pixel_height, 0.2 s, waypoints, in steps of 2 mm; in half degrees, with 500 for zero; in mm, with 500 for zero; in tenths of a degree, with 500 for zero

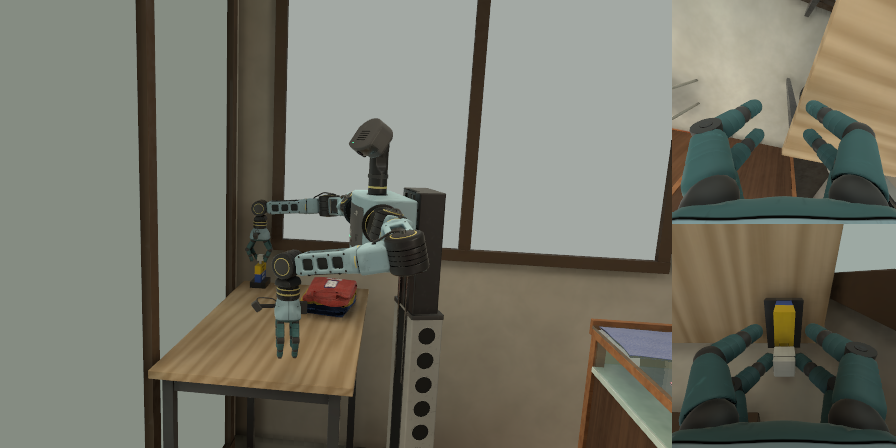R -313 522 2211, 0 100 1, -100 0 9, 43, tips 18 -30 131, 19 30 131, -19 18 130, -19 -17 130. L -107 533 1267, -1 100 0, -15 0 99, 45, tips 18 30 131, 19 -31 131, -19 -31 131, -19 31 131. Base. Camera 1450, 1 16 99, 100 -4 0

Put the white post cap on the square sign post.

R259258462500500500499i500500500m500487495r500513495 L285347459500500500499t500500500i500500500m500500500r500500500 B500500500
